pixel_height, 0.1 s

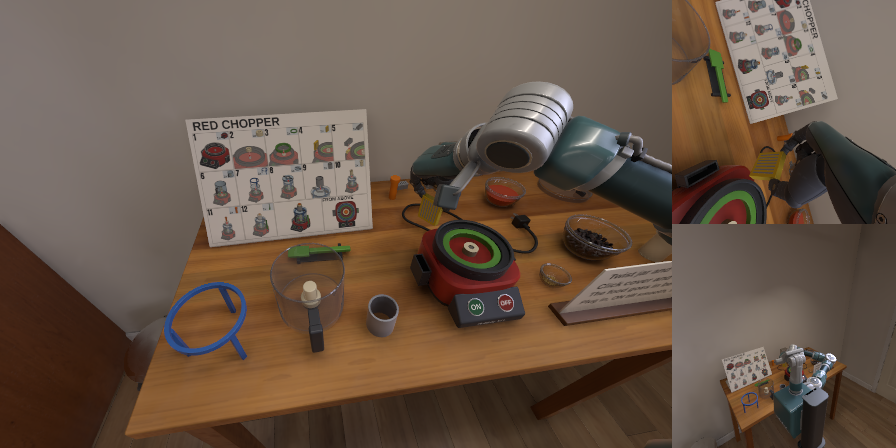R 187 298 406, 31 91 26, -63 -1 78, 22, tips 16 21 124, 18 71 125, 6 45 63, -10 42 56, -22 42 51. Base. Camera 484, 0 67 74, 100 0 0

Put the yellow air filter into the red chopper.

R430219159500536501485t506535488i503466487m500500500r500501499l500500500 B500500500
